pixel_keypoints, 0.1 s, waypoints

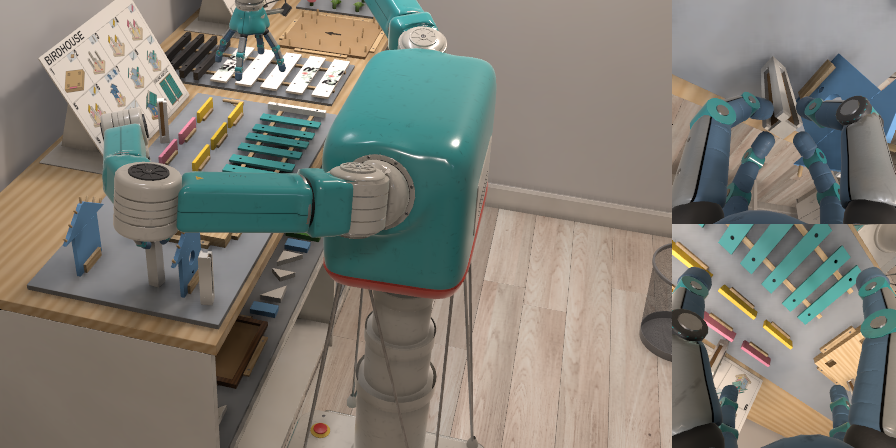R -187 -352 1975, -4 83 56, -26 53 -81, 126, tips 0 -73 123, 72 0 123, 0 72 123, -72 0 123. L -331 23 1641, 12 85 51, 40 -51 76, 29, tips 0 22 122, 20 0 122, 0 -20 122, -20 0 122. Base. Camera 1083, 4 -82 -57

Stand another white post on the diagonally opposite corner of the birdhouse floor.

R413180499425239500402279500t500500500i500500500m500500500r500500500 L302436502324513501311531504t500495498i494500498m500506498r506500498 B500500500
